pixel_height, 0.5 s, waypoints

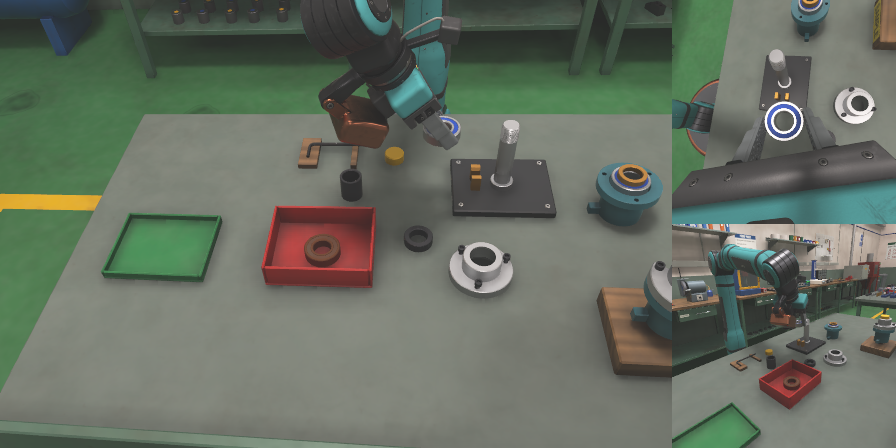R 106 517 661, 53 84 12, 22 1 -98, 51. Camera 662, -5 73 68, 100 7 0

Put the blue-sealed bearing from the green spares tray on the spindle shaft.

R510104161500535499490
